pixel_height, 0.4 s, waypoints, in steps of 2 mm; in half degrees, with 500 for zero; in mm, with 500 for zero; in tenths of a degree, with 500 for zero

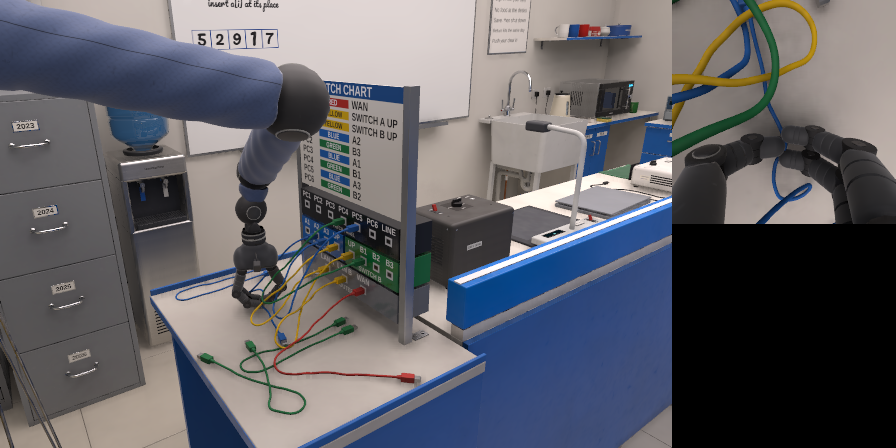R -216 645 1171, 1 100 0, -99 1 -14, 0, tips 0 -11 159, 15 6 160, -15 5 160. Base. Camera 1464, -1 34 94, 100 2 0

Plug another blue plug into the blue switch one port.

R202299425500518500501t500512492i500489494m500491495
